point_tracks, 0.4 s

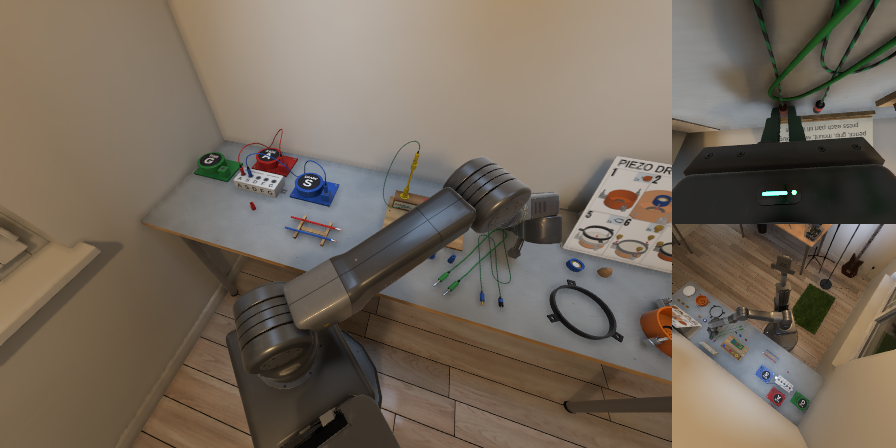R 594 -6 857, 22 -10 97, -95 -24 19, 10. Base. Head -30 52. Camera 689, 0 -62 -79
0: (520.7, 224.7, 0.741)
1: (507.6, 222.2, 0.854)
2: (498.3, 220.2, 0.860)
base: (0.000, 0.000, 0.000)
head: (-0.518, 0.906)

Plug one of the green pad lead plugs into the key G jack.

0: (521.8, 224.2, 0.733)
1: (506.9, 221.3, 0.848)
2: (500.6, 220.0, 0.852)
